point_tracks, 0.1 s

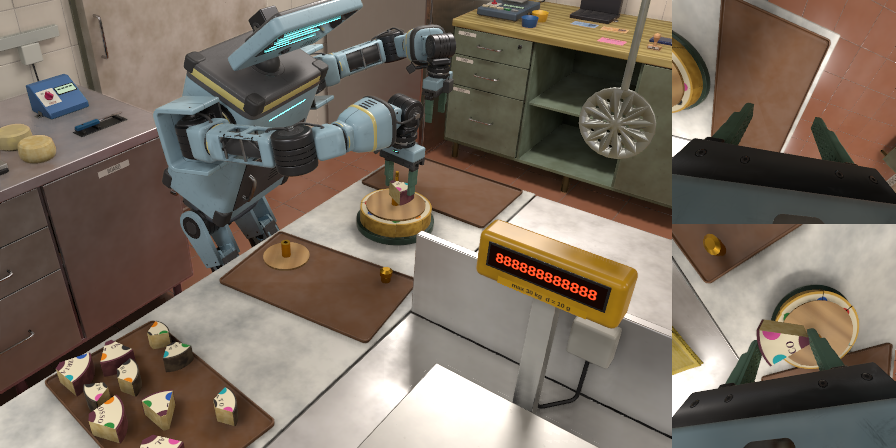R 167 -100 1686, 0 84 54, -70 -38 60, 63. L 303 -339 1984, 1 84 54, 54 -46 71, 81. Base. Camera 1003, -1 -84 -54
0: (401.6, 142.5, 1.621)
1: (411.5, 190.1, 1.661)
2: (387.0, 179.0, 1.711)
10: (437.2, 74.5, 1.919)
11: (441.1, 106.9, 2.020)
12: (426.8, 118.0, 1.948)
base: (0.000, 0.000, 0.000)

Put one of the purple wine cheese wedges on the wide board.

0: (413.5, 137.2, 1.659)
1: (424.9, 182.0, 1.706)
2: (397.4, 175.1, 1.740)
10: (437.2, 74.5, 1.920)
11: (441.0, 107.0, 2.020)
12: (426.8, 118.1, 1.948)
